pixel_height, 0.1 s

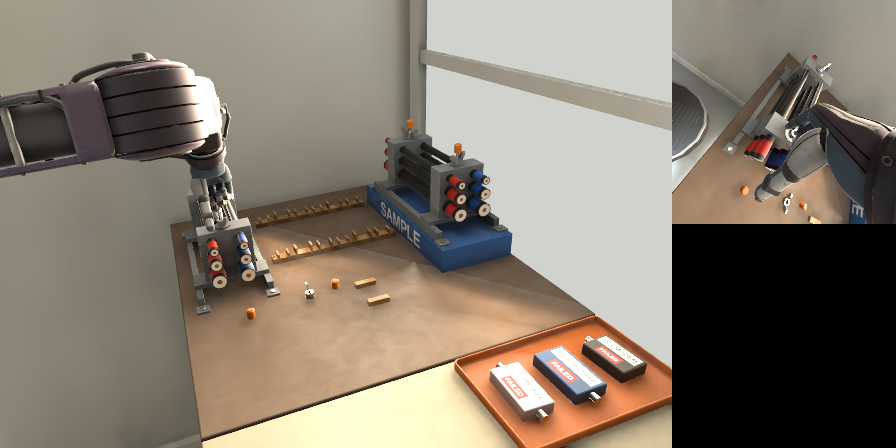R -239 368 781, 8 96 -27, -24 28 93, 59, tips 13 -10 103, 13 86 105, 5 37 63, -9 33 56, -18 33 50. Base. Camera 529, -3 44 90, 100 7 0

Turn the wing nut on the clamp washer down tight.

R213219158500500500501t500500500i500502499m500500500r500500500l500500500
